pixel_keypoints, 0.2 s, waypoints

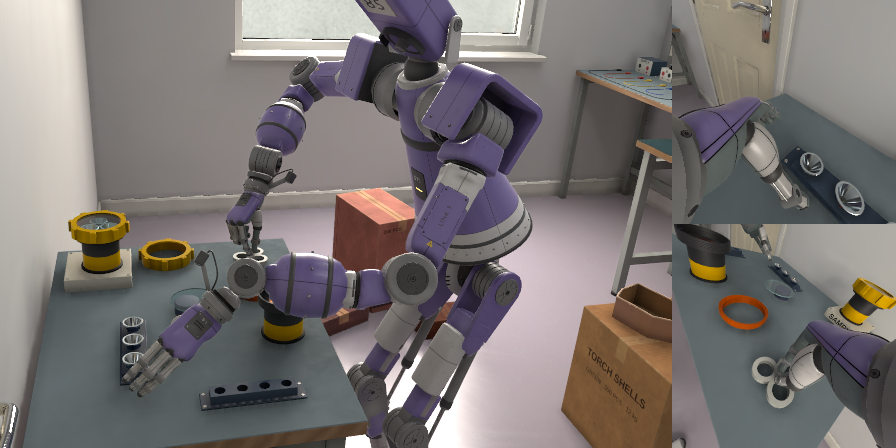R -207 62 1752, 11 95 28, -62 28 -73, 0, tips 15 37 124, 17 55 126, 6 44 67, -10 42 59. L -328 238 1271, -69 58 44, 25 -37 89, 96, tips 15 22 117, 21 -115 118, 4 -116 119, -13 -117 116. Base. Camera 794, 6 -91 -40

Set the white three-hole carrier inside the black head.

R407465500t501505499i500495498m500500499r500500500 L354647500329675500297728500t500498502i498503502m500517502r500509503
